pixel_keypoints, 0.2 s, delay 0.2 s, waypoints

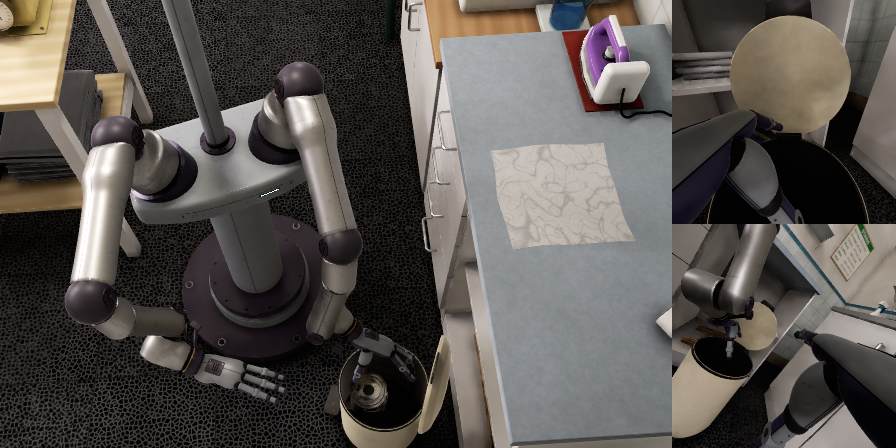R -205 394 1724, 47 56 68, 83 -1 -56, 106, tips 17 -13 136, 33 159 105, 5 171 109, -22 162 104. L 124 408 1859, 13 89 43, -99 10 9, 106, tips 11 20 132, 30 -129 131, 5 -130 135, -19 -129 129. Camera 2220, -3 -49 -87

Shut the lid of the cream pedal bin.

R388707500397733500436742500t500500500i500500500m500500500r500499500 L543654457521712460571712457t500500500i500500501m500500500r500499500
